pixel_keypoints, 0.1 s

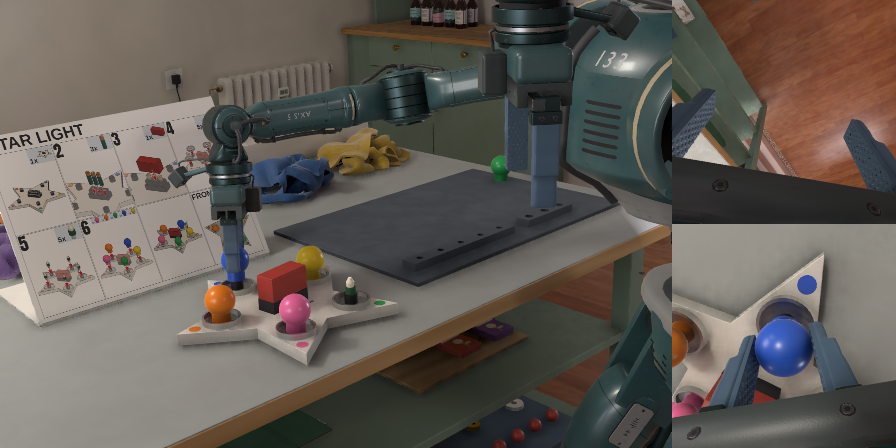R -155 57 1412, 5 99 15, 3 -15 99, 42. L 176 -45 837, 5 95 32, 0 32 -95, 110. Base. Camera 562, -5 -95 -32

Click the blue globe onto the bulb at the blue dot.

R394440498396560502401550495 B500500500
